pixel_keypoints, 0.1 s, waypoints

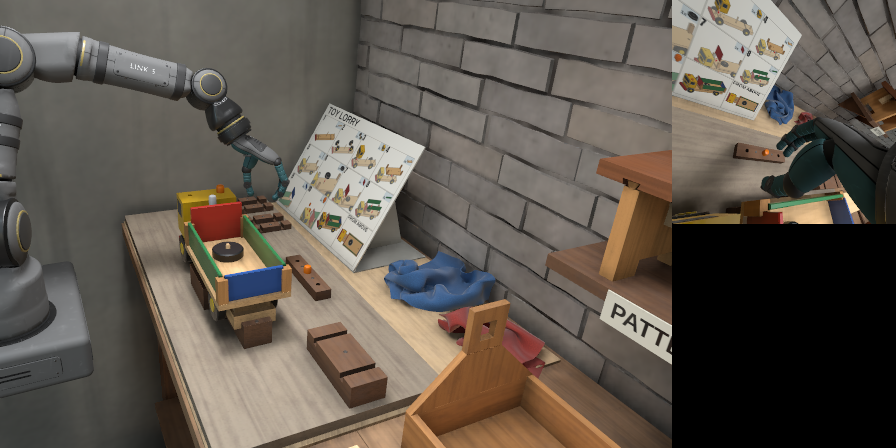R -139 -61 1070, -7 91 40, 99 12 -11, 38, tips 13 14 105, 20 65 105, 5 64 105. Camera 576, 6 -91 -41

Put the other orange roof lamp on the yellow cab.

R465431505451518502477520508t500500500i500500500m500500500
